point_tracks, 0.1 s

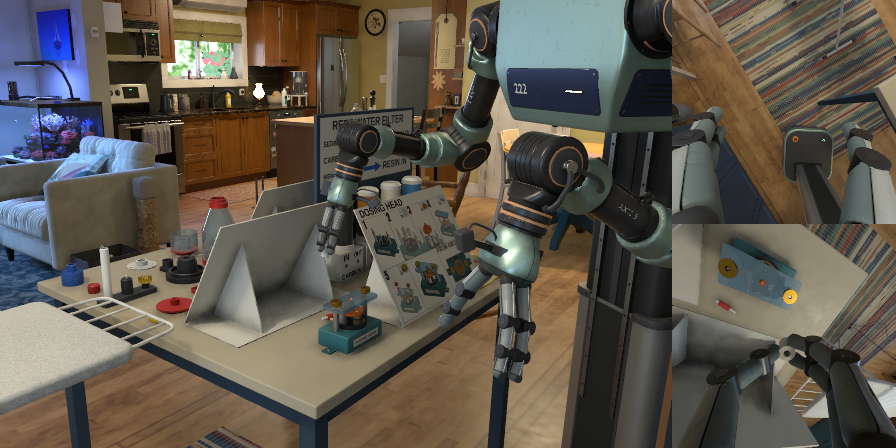R -17 45 1283, -27 95 16, -18 11 -98, 7, tips 0 -12 145, 12 12 146, -12 12 146. L 174 145 748, -33 93 13, -31 -24 92, 126, tips 0 75 145, 12 -74 147, -12 -74 147. Base. Camera 1386, 1 -97 -25
0: (342.3, 190.3, 1.264)
1: (328.3, 243.2, 1.296)
2: (326.0, 245.0, 1.270)
3: (0.000, -0.012, 0.145)
4: (0.012, 0.012, 0.146)
5: (-0.012, 0.012, 0.146)
10: (510.3, 249.6, 0.732)
11: (446.5, 316.4, 0.815)
12: (508.2, 365.8, 0.681)
13: (0.000, 0.075, 0.145)
14: (0.012, -0.074, 0.147)
15: (-0.012, -0.074, 0.147)
base: (0.000, 0.000, 0.000)

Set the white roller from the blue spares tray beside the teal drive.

0: (337.4, 212.2, 1.293)
1: (328.0, 264.2, 1.325)
2: (324.8, 265.7, 1.306)
3: (0.000, -0.003, 0.142)
4: (0.012, 0.006, 0.144)
5: (-0.012, 0.005, 0.144)
10: (511.3, 249.4, 0.732)
11: (447.4, 316.1, 0.815)
12: (509.3, 365.5, 0.681)
